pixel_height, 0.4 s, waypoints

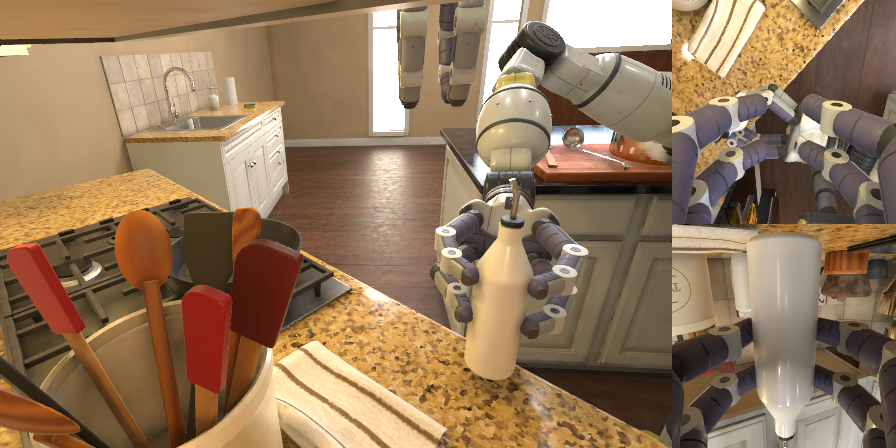R 189 288 385, -40 5 -91, 92 0 -40, 50, tips 30 -37 233, 29 39 233, -29 38 233, -29 -36 233. L 124 54 533, 1 100 -7, 12 7 99, 36, tips 29 31 234, 29 -31 235, -29 -31 234, -29 30 234. Camera 427, -2 42 91, 100 4 0

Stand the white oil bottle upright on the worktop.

R503318113500499500485t500538485i500446475m500446476r500552476 L430086373500500500499t500500500i500500500m500500500r500500500
